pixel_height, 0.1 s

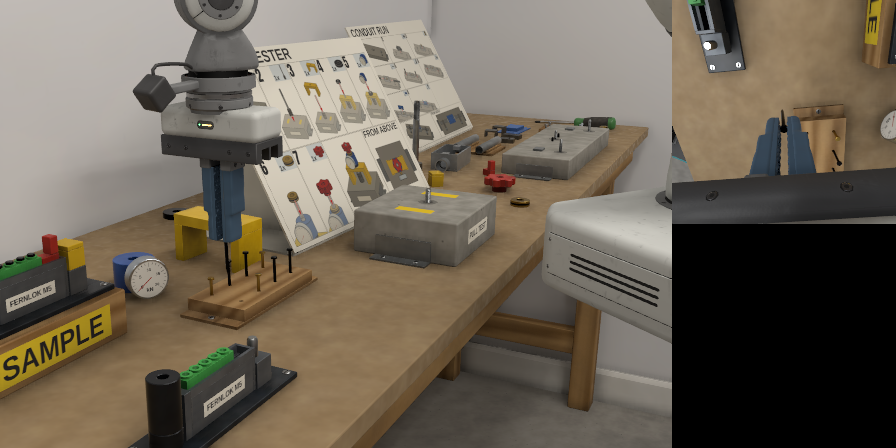R -109 238 806, 1 100 0, -88 1 47, 6. Camera 362, 0 28 96, 100 0 0

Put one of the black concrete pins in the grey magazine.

R212244125500500500494
